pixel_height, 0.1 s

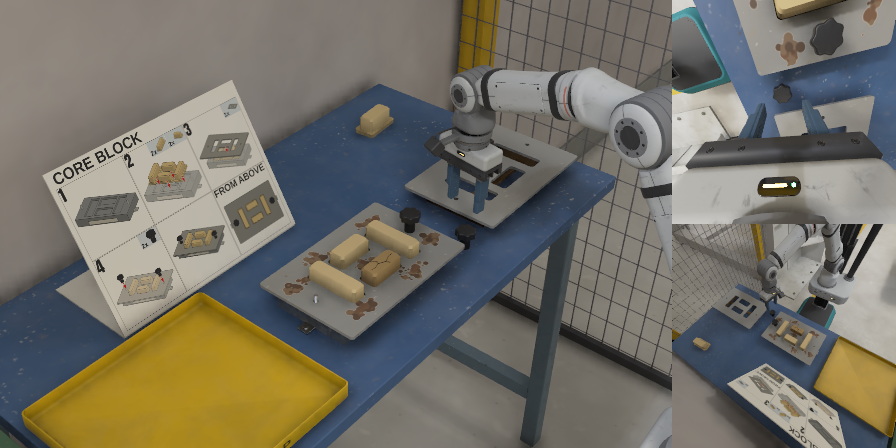R 229 1012 1444, 0 100 1, -66 -1 75, 52. Base. Camera 1124, 0 59 80, 100 1 0

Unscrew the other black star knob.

R449191128500546501500 B500500500
